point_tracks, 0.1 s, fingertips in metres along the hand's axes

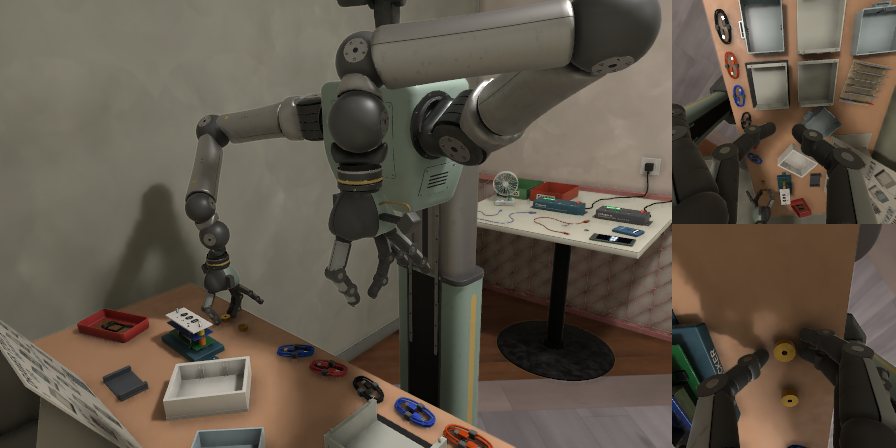R -300 250 1328, 5 95 31, 71 -26 66, 33, tips 0 -27 145, 23 26 146, 0 24 146, -23 102 130. L 39 93 686, 5 95 29, -79 21 -57, 18, tips 0 18 145, 23 -103 129, 0 -17 147, -23 -103 129. Base. Camera 645, -5 -95 -30
0: (219.2, 274.3, 1.291)
1: (216.3, 318.5, 1.311)
2: (233.1, 311.0, 1.346)
3 thumb: (0.000, -0.027, 0.145)
4 index: (0.023, 0.026, 0.146)
5 middle: (0.000, 0.024, 0.146)
6 ring: (-0.023, 0.102, 0.130)
10: (359.8, 207.0, 0.651)
11: (352.1, 293.2, 0.676)
12: (372.6, 285.4, 0.697)
13 thumb: (0.000, 0.018, 0.145)
14 index: (0.023, -0.103, 0.129)
15 middle: (0.000, -0.017, 0.147)
16 ring: (-0.023, -0.103, 0.129)
base: (0.000, 0.000, 0.000)

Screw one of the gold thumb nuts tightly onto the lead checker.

0: (219.1, 274.3, 1.291)
1: (219.0, 317.2, 1.316)
2: (230.4, 312.2, 1.340)
3 thumb: (0.000, -0.017, 0.145)
4 index: (0.023, 0.016, 0.146)
5 middle: (0.000, 0.014, 0.146)
6 ring: (-0.023, 0.102, 0.129)
10: (359.8, 207.1, 0.651)
11: (351.9, 293.3, 0.675)
12: (372.6, 285.4, 0.697)
13 thumb: (0.000, 0.019, 0.144)
14 index: (0.023, -0.102, 0.128)
15 middle: (0.000, -0.018, 0.146)
16 ring: (-0.023, -0.102, 0.128)
